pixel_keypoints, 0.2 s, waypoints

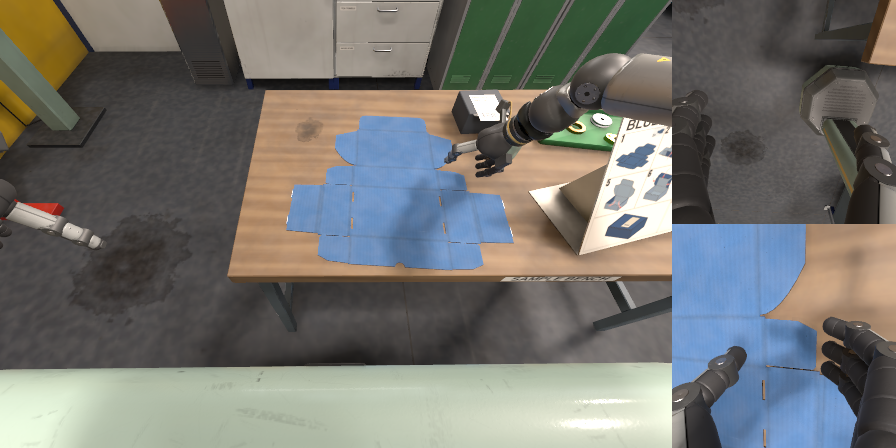R 324 -155 731, -24 19 95, 97 13 22, 69, tips 0 -44 145, 23 43 146, 0 43 146, -23 43 146. L -430 27 427, 0 53 85, 100 -1 0, 126, tips 0 76 145, 23 -74 147, 0 -74 147, -23 -74 147. Base. Head -1 58. Camera 609, 0 -53 -85

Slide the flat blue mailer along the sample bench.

R667374506612402503645411507t500500500i500500500m500500500r500500500 L127448500256525500157526500 B500500500
